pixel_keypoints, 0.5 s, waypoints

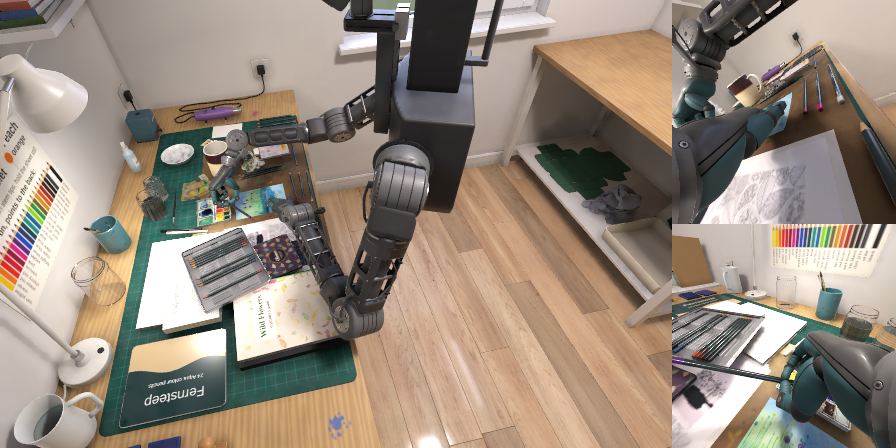R -358 -58 1247, 29 90 34, -88 39 -29, 0, tips 16 36 106, 20 52 108, 6 45 63, -10 43 56. L -173 -12 1299, -10 49 87, 56 75 -36, 21, tips 55 -104 75, 24 -134 108, 5 -146 109, -16 -135 107. Base. Camera 1678, -5 -67 -75

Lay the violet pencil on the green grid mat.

R382447474400489497396493494t504518489i503484488m500499500r500500500 L451469507453502506450494503t500500500i500509507m500502502r500504503 B500500500
